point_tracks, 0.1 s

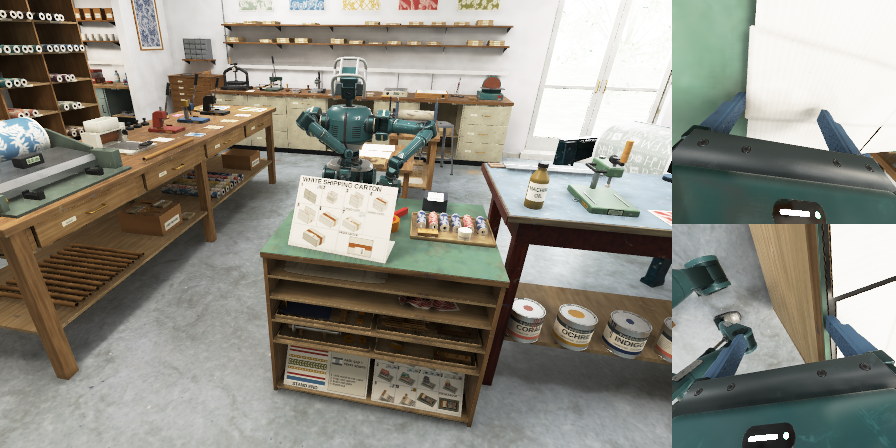R 49 -199 2207, -6 97 22, -20 20 -96, 110. L 259 -128 2005, -21 86 46, -96 -27 6, 100. Base. Camera 786, 1 -90 -44
0: (344.6, 168.2, 2.181)
1: (345.3, 187.7, 2.270)
2: (341.3, 190.2, 2.145)
10: (390.1, 178.1, 1.949)
11: (372.8, 195.9, 2.008)
12: (394.8, 201.8, 2.001)
base: (0.000, 0.000, 0.000)

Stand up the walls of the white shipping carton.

0: (344.6, 168.6, 2.181)
1: (345.3, 187.8, 2.271)
2: (341.4, 190.7, 2.147)
10: (389.6, 178.1, 1.950)
11: (372.4, 195.9, 2.008)
12: (394.3, 201.9, 2.001)
